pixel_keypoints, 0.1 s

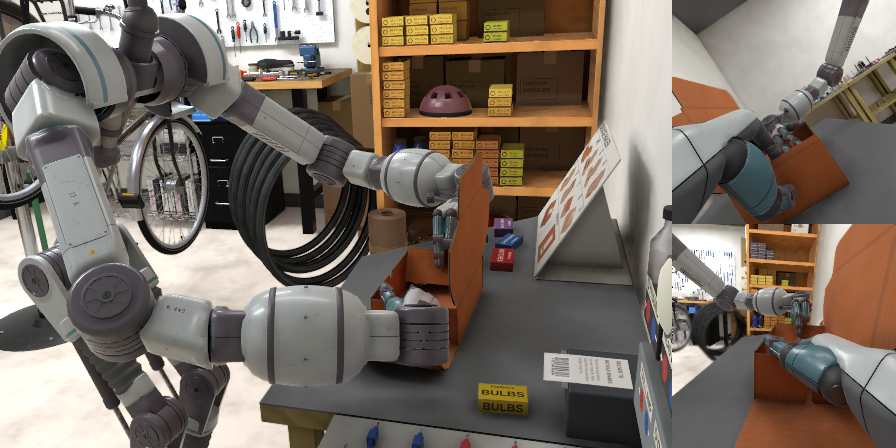R 111 207 1208, -24 58 78, 51 -61 61, 17, tips 88 108 107, 41 141 146, 8 151 154. L 223 81 1384, -17 95 -27, 34 31 89, 11, tips 22 -38 151, 23 -82 155, 8 -55 89. Base. Camera 591, -6 -94 -32

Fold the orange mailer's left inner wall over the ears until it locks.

R583634504553691503564667506t500498502i501500500m500500500 L611492491605576496603574499t500499501i500504499m500500499
